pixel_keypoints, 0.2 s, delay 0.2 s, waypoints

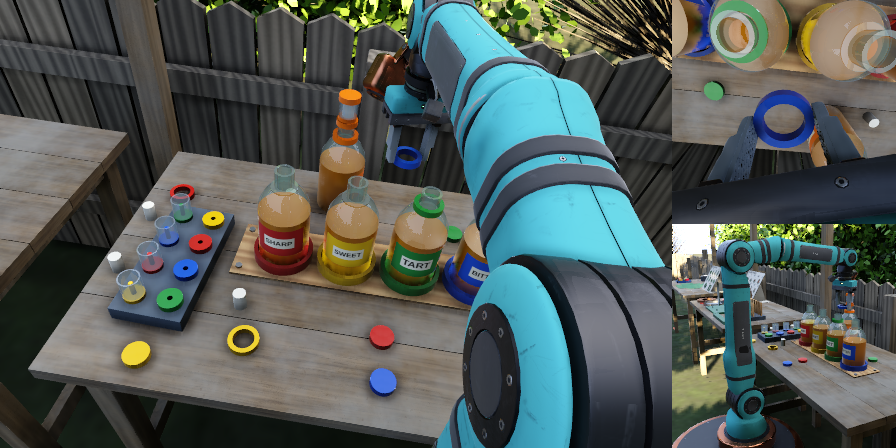R 128 -126 783, -10 72 69, -97 8 -22, 52. Camera 691, 9 -72 -69

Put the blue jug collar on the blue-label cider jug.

R632319467629411469593415471
